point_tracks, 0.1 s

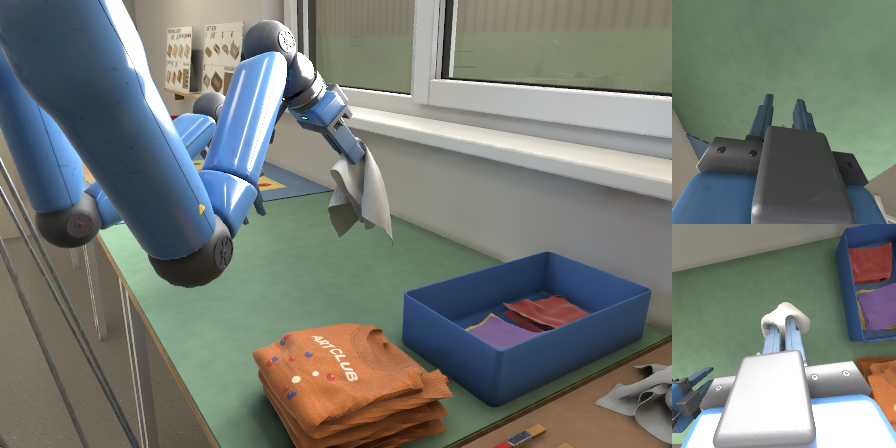R 26 -120 900, 55 60 58, 54 27 -79, 9. L -177 -22 1117, 25 85 46, -81 45 -38, 31. Base. Camera 1209, 0 -95 -32
0: (309.5, 99.5, 0.830)
1: (345.6, 150.6, 0.912)
2: (355.5, 153.5, 0.888)
10: (230.8, 160.4, 1.062)
11: (239.9, 217.7, 1.107)
12: (260.9, 207.0, 1.126)
base: (0.000, 0.000, 0.000)

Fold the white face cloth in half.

0: (291.8, 102.7, 0.829)
1: (331.2, 153.2, 0.908)
2: (339.0, 155.5, 0.889)
10: (230.7, 160.3, 1.062)
11: (239.9, 217.7, 1.107)
12: (260.9, 207.0, 1.126)
